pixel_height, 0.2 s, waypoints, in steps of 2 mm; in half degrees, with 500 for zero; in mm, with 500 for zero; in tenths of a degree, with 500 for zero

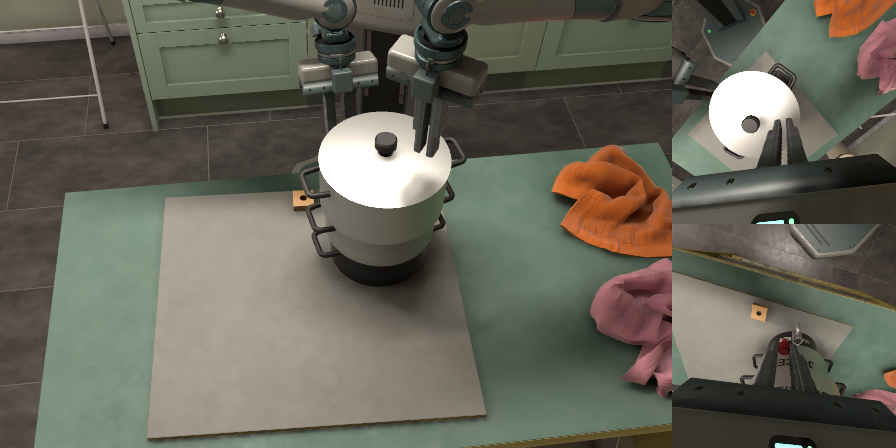R 19 1008 986, 7 94 -33, 97 1 22, 19. L 142 842 833, 0 100 0, 87 0 -49, 9. Base. Camera 2016, 1 78 63, 100 -1 0

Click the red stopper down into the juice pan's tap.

R356143509500491499481 L387126588500502500501 B500500499
